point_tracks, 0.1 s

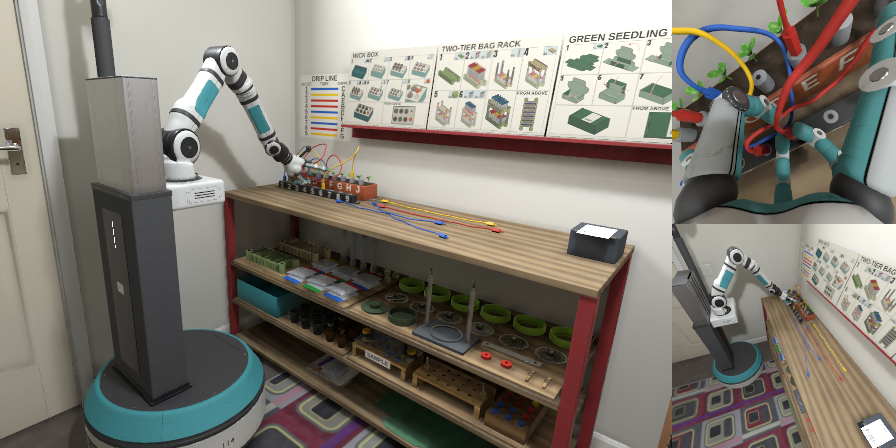R -123 -209 1963, 58 48 66, -39 87 -29, 20, tips 0 -18 132, 113 -36 129, 11 13 132, -13 14 132, -119 -39 123. Base. Camera 1173, 2 -96 -27
0: (291.3, 162.5, 1.884)
1: (309.9, 173.8, 1.969)
2: (306.3, 181.2, 1.957)
3: (0.000, -0.018, 0.132)
4: (0.113, -0.036, 0.129)
5: (0.011, 0.013, 0.132)
6: (-0.013, 0.014, 0.132)
7: (-0.119, -0.039, 0.123)
base: (0.000, 0.000, 0.000)

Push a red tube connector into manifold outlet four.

0: (291.0, 163.7, 1.885)
1: (309.3, 175.5, 1.970)
2: (305.8, 182.6, 1.958)
3: (0.000, -0.017, 0.132)
5: (-0.009, 0.015, 0.124)
6: (0.007, 0.016, 0.125)
7: (-0.122, -0.039, 0.117)
